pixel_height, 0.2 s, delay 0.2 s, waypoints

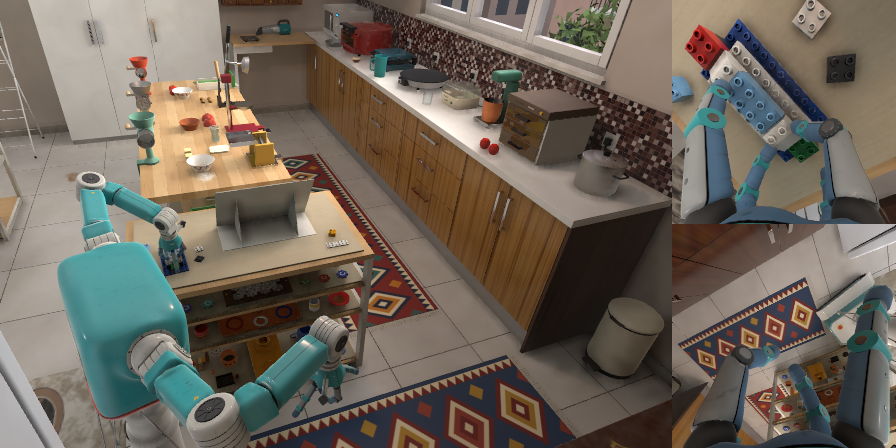R 13 975 683, 0 100 0, -64 0 77, 18, tips 0 -16 123, 95 0 110, 0 16 123, -96 0 108. L -607 1135 1411, -10 97 22, 90 -1 43, 25, tips 0 18 122, 75 0 122, 0 -20 122, -76 0 122. Base. Camera 1202, 2 56 83, 100 -4 0

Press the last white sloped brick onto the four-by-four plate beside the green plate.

R326394227501500499501t500499499i502500498m500499499r500500500 L172255067499499501486t500478487i500500500m500532479 B500500500
